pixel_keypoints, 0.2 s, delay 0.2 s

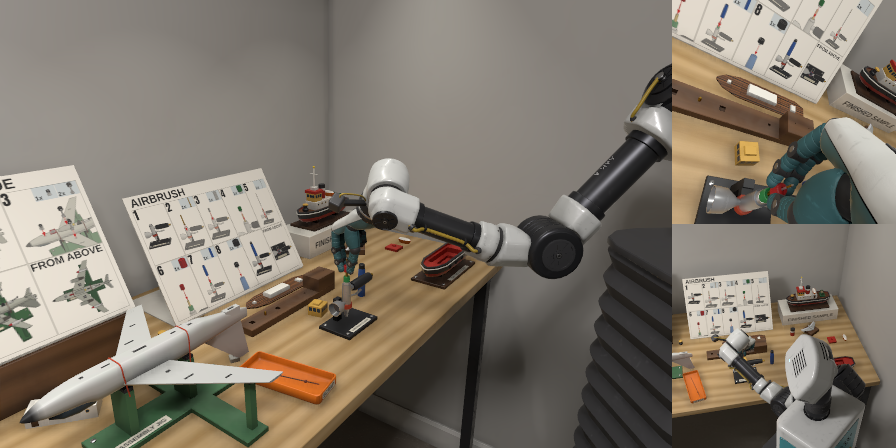R 23 89 1015, -1 96 30, -56 -25 79, 2, tips 14 38 125, 24 55 125, 6 55 124, -10 43 56, -22 42 51. Base. Camera 538, 0 -95 -31

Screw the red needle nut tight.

R510479499508564502510559499t502513496i499494498m500496498r500500500l500500500 B500500500
